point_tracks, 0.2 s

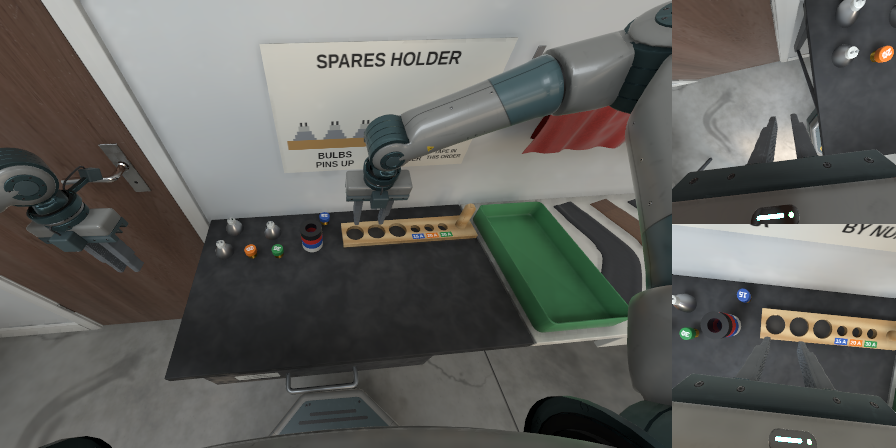R 84 -14 655, -1 46 89, 100 -3 3, 50. L -472 93 585, 1 63 77, 100 -3 1, 26. Base. Head -4 50. Camera 1422, 0 -64 -77
0: (374.8, 190.6, 0.549)
1: (354.1, 218.0, 0.654)
2: (381.5, 217.3, 0.656)
10: (87.7, 232.1, 0.492)
11: (137.6, 263.7, 0.585)
12: (117.3, 264.3, 0.585)
base: (0.000, 0.000, 0.000)
head: (-0.069, 0.871)

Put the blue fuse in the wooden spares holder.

0: (353.5, 184.3, 0.564)
1: (336.2, 210.9, 0.671)
2: (362.9, 209.4, 0.674)
10: (87.8, 232.0, 0.492)
11: (137.7, 263.7, 0.585)
12: (117.5, 264.3, 0.585)
